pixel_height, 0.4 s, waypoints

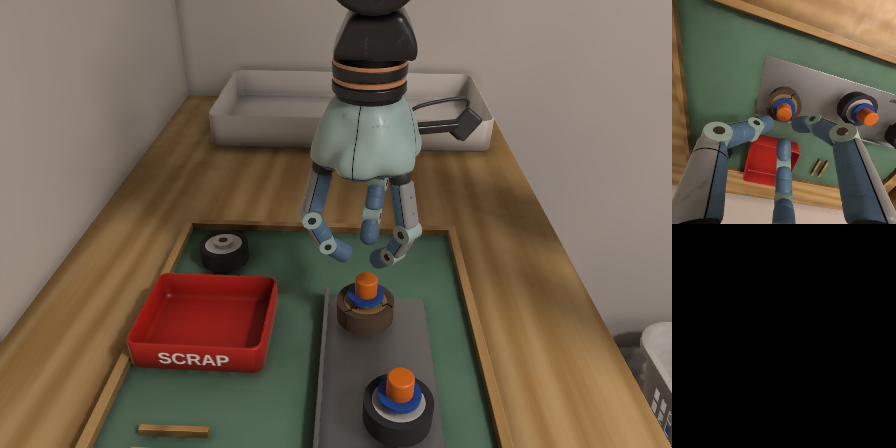R 29 300 431, 1 100 0, -28 0 -96, 24, tips 0 -22 145, 16 9 145, -16 9 145. Base. Camera 422, 0 54 84, 100 -1 0

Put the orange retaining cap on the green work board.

R365278081500500500510t500498501i505503502m495503502
